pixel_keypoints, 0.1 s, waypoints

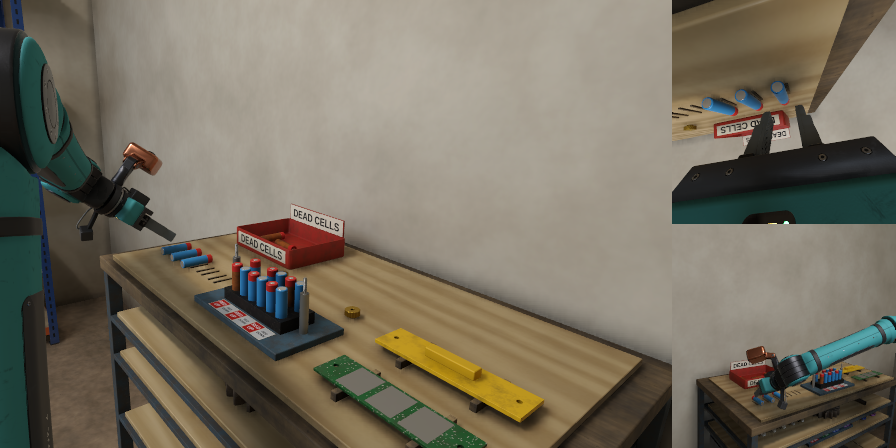R -377 20 1066, 56 49 67, -66 -22 72, 32. Base. Camera 377, 5 -96 -26

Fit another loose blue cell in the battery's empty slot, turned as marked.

R281473499332518499323510499 B500500500
